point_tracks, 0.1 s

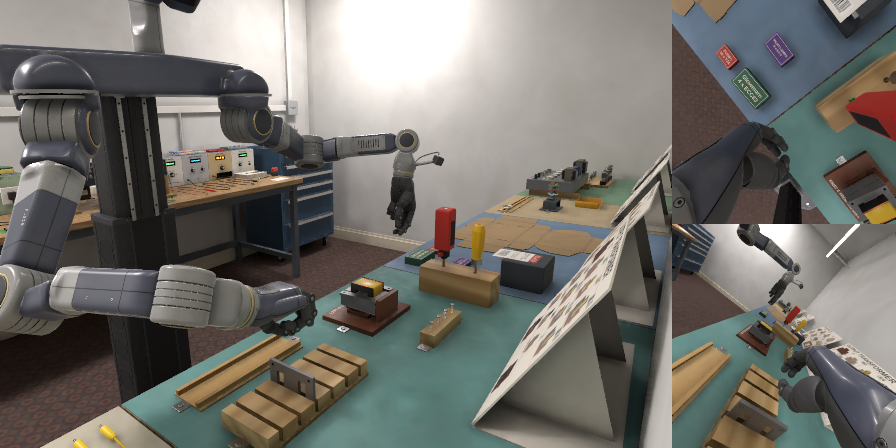R -76 181 717, 27 79 55, 55 -59 59, 15, tips 18 56 117, 21 87 126, 4 86 125, -9 33 68, -20 34 62. L 167 -1 1239, -46 78 -43, -40 -61 -68, 9, tips 18 -56 117, 21 -80 126, 4 -80 125, -9 -33 67, -20 -34 62. Base. Camera 479, -2 -97 -25
0: (261.7, 281.3, 0.651)
1: (281.7, 342.8, 0.706)
2: (295.0, 326.6, 0.727)
3: (0.018, 0.056, 0.117)
4: (0.021, 0.087, 0.126)
5: (0.004, 0.086, 0.125)
6: (-0.009, 0.033, 0.068)
7: (-0.020, 0.034, 0.062)
10: (411.2, 190.5, 1.290)
11: (393.1, 219.4, 1.229)
12: (396.4, 225.7, 1.249)
13: (0.018, -0.056, 0.117)
14: (0.021, -0.080, 0.126)
15: (0.004, -0.080, 0.125)
16: (-0.009, -0.033, 0.067)
17: (-0.020, -0.034, 0.062)
base: (0.000, 0.000, 0.000)

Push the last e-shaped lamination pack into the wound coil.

0: (255.8, 300.6, 0.637)
1: (276.7, 361.6, 0.693)
2: (290.4, 344.6, 0.713)
4: (0.021, 0.086, 0.126)
6: (-0.009, 0.033, 0.067)
7: (-0.019, 0.034, 0.063)
10: (411.2, 190.6, 1.290)
11: (393.1, 219.5, 1.229)
12: (396.4, 225.8, 1.249)
13: (0.018, -0.055, 0.117)
14: (0.020, -0.081, 0.126)
16: (-0.010, -0.033, 0.067)
17: (-0.018, -0.034, 0.062)
